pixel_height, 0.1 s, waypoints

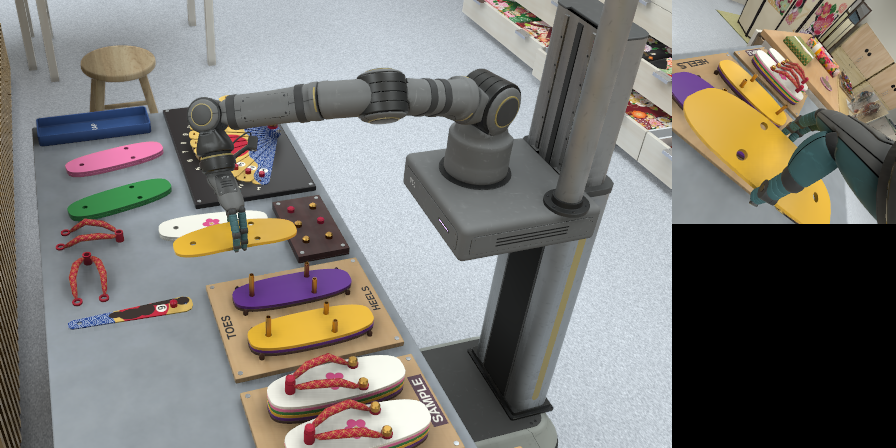R -145 863 1127, 3 100 -1, 33 -2 -94, 75, tips 13 -6 104, 18 82 105, 3 82 105. Base. Camera 984, 3 60 80, 100 -5 0

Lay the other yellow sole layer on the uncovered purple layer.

R235231120500500500485t500503501i500497500m500499500 B478513500
